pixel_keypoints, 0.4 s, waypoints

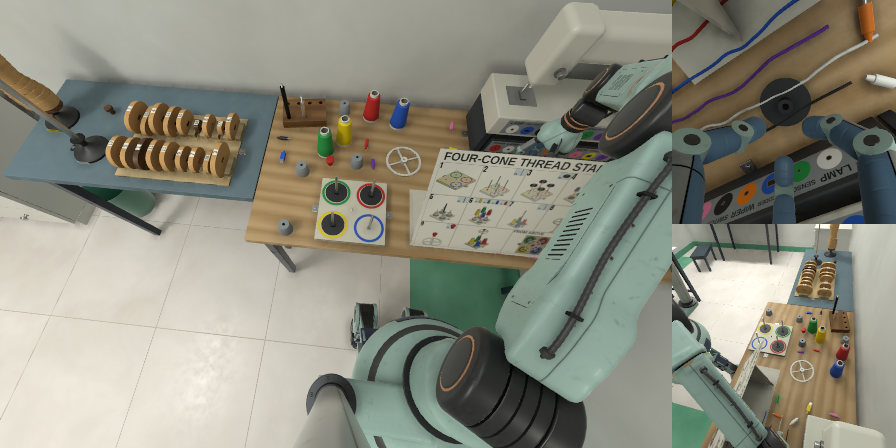R 583 -191 767, 0 37 93, -40 -85 34, 36, tips 0 -26 146, 23 13 147, -22 13 146. Base. Camera 740, 0 -36 -93

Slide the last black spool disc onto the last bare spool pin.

R701389604680436588668413590t500500500i500500500m499500500
